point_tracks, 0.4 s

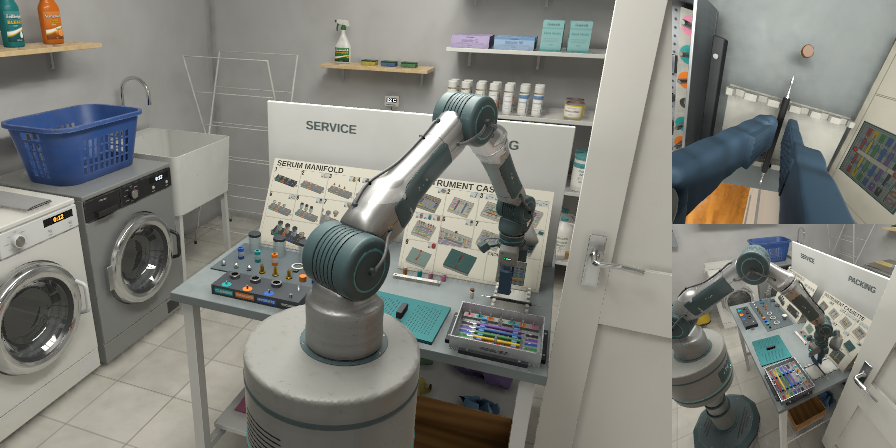R 465 180 1573, 1 91 42, 35 -40 85, 10. Base. Camera 786, 2 -93 -37
0: (508.7, 249.5, 1.522)
1: (502.9, 290.7, 1.561)
2: (504.0, 285.4, 1.586)
base: (0.000, 0.000, 0.000)

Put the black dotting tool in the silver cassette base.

0: (506.7, 258.6, 1.532)
1: (500.9, 299.3, 1.570)
2: (502.0, 293.9, 1.596)
